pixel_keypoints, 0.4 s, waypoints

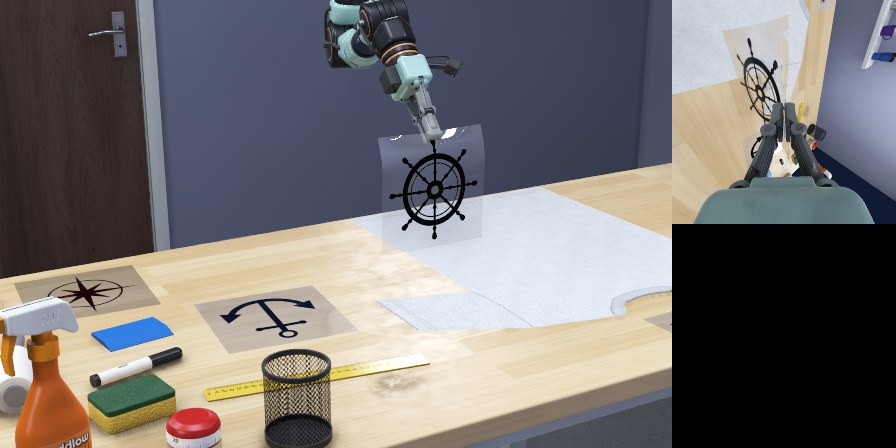R 158 -151 1767, 32 88 -34, 33 -44 -84, 1. Base. Camera 1503, -2 -95 -31

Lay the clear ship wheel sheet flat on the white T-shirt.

R653278496680369492684361495 B500500500
